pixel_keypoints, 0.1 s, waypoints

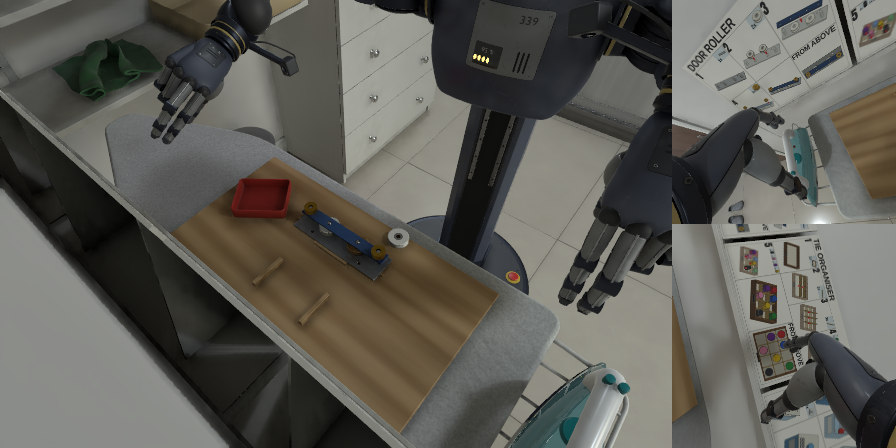R -250 -156 663, -62 71 34, 0 43 -90, 96, tips 15 -12 123, 23 106 124, 6 106 125, -10 40 66, -21 39 60. L 248 26 407, 5 63 78, 52 -68 51, 96, tips 15 12 123, 23 -106 124, 6 -106 125, -10 -40 66, -21 -39 60. Base. Camera 1536, -5 -63 -78

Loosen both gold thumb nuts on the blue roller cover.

R377269580390348606345379649t500500500i499500500r500500501l501499501 L820400500t500500500i500500500m500500500r500500501l500500500 B500500500
